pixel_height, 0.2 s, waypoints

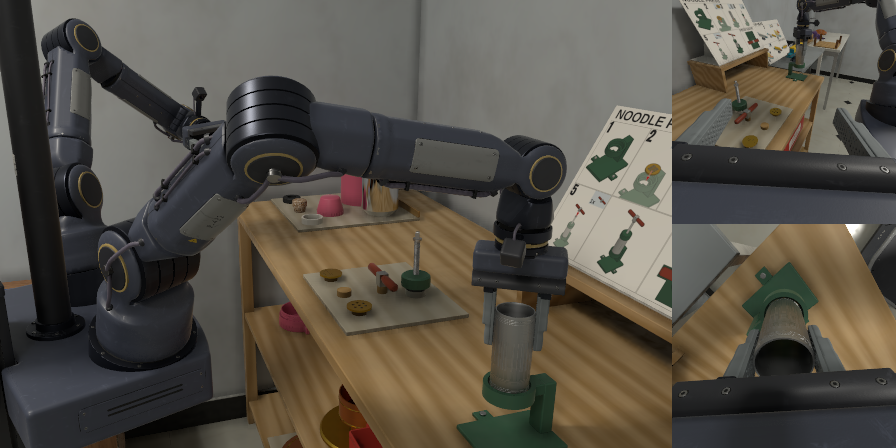R 228 389 764, 0 100 0, -96 0 29, 50. L -227 260 1418, 66 13 -74, -75 5 -66, 110. Base. Camera 546, 0 30 96, 100 0 0

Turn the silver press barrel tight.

R512336156499556499491 L231145285 B500500500
